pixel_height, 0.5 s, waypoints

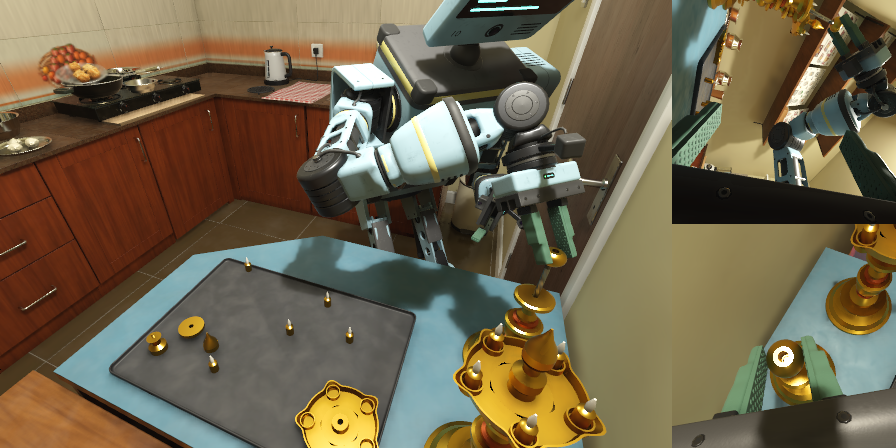R 306 309 379, 21 77 -61, -95 1 -31, 33. L 361 456 697, -56 -21 -80, 25 -96 8, 110. Base. Camera 578, -1 56 83, 100 1 0

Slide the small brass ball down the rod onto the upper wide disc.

R551256260500500500467 L486216122 B500500500
